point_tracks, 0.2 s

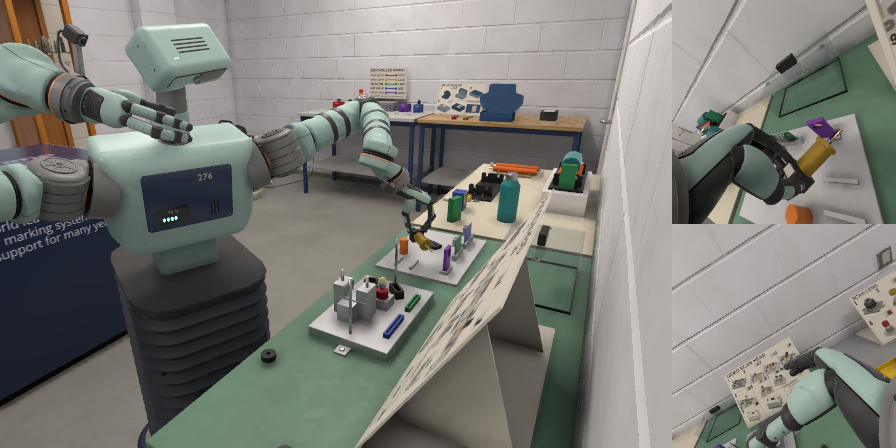R -222 -144 587, 81 8 58, 49 44 -75, 81, tips 13 -10 103, 18 89 104, 3 90 105. L 196 9 1014, 2 93 35, -99 7 -14, 23, tips 13 -21 105, 16 -56 106, 3 -56 105. Base. Camera 469, -2 -93 -36
0: (73.9, 97.1, 0.517)
1: (167.8, 110.3, 0.625)
2: (183.2, 129.4, 0.549)
3: (0.013, -0.010, 0.103)
4: (0.018, 0.089, 0.104)
5: (0.003, 0.090, 0.105)
10: (419.3, 178.2, 0.971)
11: (408.1, 227.6, 1.011)
12: (425.3, 226.3, 1.017)
13: (0.013, -0.021, 0.105)
14: (0.016, -0.056, 0.106)
15: (0.003, -0.056, 0.105)
base: (0.000, 0.000, 0.000)

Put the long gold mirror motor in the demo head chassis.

0: (73.8, 96.9, 0.517)
1: (167.7, 110.2, 0.625)
2: (183.0, 129.2, 0.550)
10: (417.4, 175.4, 0.958)
11: (409.3, 225.6, 0.997)
12: (420.2, 224.3, 1.004)
13: (0.016, -0.047, 0.095)
14: (0.017, -0.038, 0.099)
15: (0.003, -0.047, 0.102)
